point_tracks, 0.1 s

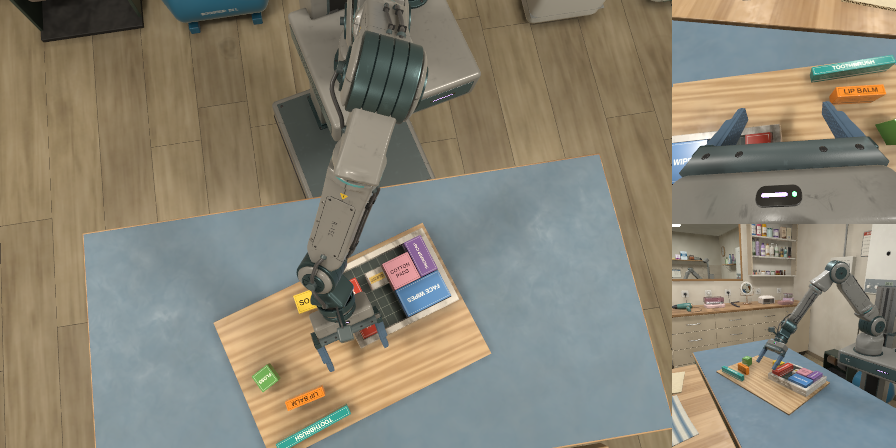R 40 248 988, 29 78 56, -92 39 -7, 104. Base. Camera 1105, -1 -20 -98
0: (338.3, 308.6, 0.922)
1: (384.8, 338.1, 0.993)
2: (326.5, 364.1, 0.984)
base: (0.000, 0.000, 0.000)

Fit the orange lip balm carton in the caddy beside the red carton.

0: (312.2, 330.0, 0.918)
1: (360.5, 359.0, 0.988)
2: (301.4, 384.6, 0.979)
